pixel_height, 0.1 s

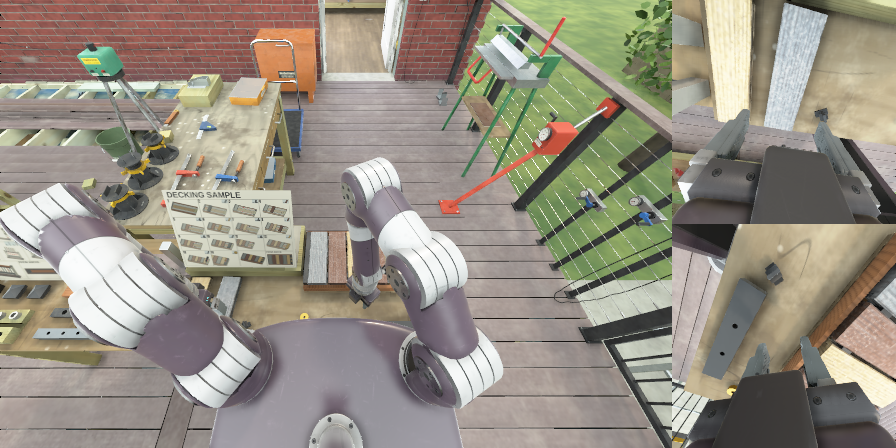R 82 807 264, 1 100 1, -68 0 73, 46. L -404 776 216, 0 100 0, 100 0 -2, 94. Base. Head 0 55. Camera 896, 0 82 58, 100 0 0

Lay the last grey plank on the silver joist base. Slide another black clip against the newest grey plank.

R351304088499481501500 L206309120500500500501 B500500500 E500500
